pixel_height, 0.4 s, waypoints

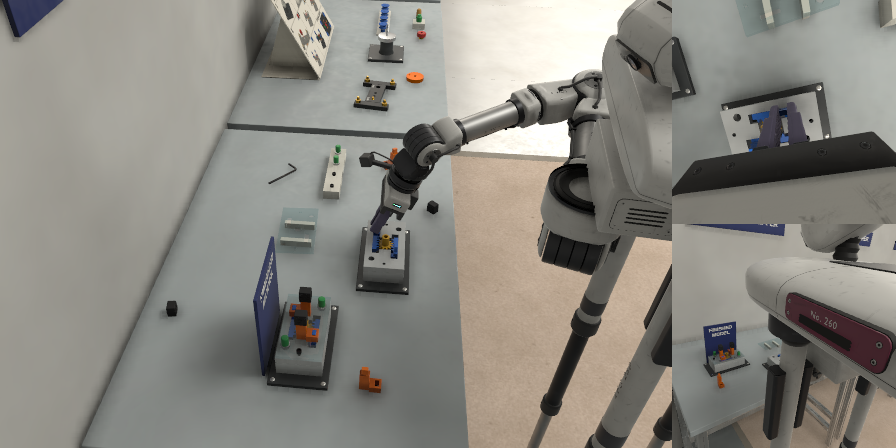R 89 874 1036, -37 93 4, 10 0 100, 11. Base. Camera 952, 0 64 76, 100 0 0

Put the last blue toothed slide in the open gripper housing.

R375225074500500500489 B500500500
